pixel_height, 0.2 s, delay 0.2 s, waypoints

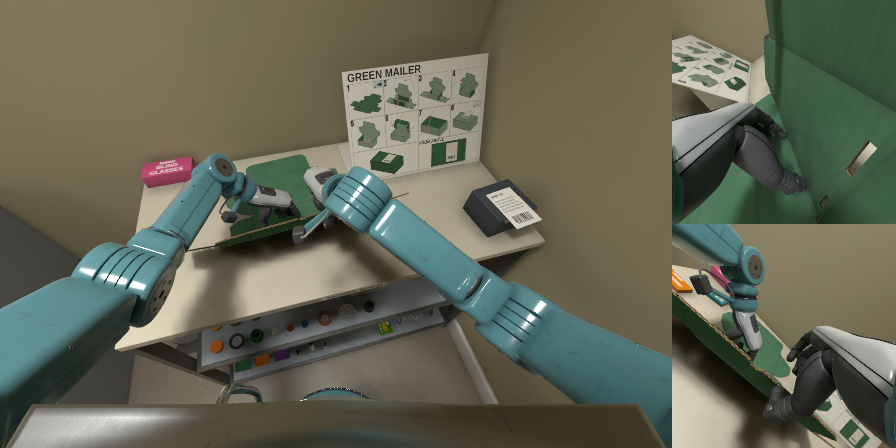R -36 453 370, -7 98 20, -36 -21 91, 29, tips 16 17 107, 16 77 107, 6 44 74. L -138 605 427, 6 99 -13, -91 0 -41, 44, tips 10 -4 125, 15 -84 127, 6 -43 70. Base. Head 0 54. Camera 624, 0 81 58, 100 0 0

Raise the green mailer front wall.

R323245111500500500499t500501498i500500500m500500500 L282228010499499499505t505501500i500493499m500500496 B500500499
